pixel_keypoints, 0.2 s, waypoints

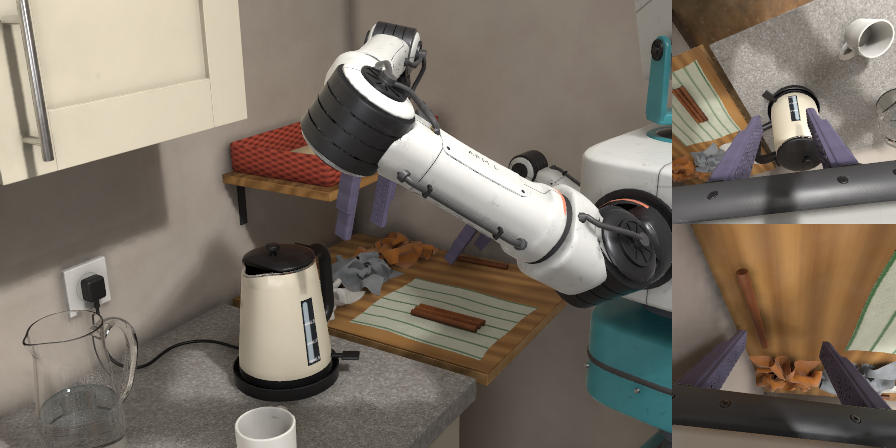R 289 58 1717, -37 66 65, -71 26 -66, 100. L 37 -1 1114, -13 86 50, -73 25 -63, 60. Base. Camera 672, -4 -94 -33

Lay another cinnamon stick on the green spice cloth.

R656492505645534505613557506 L538385500 B500500500
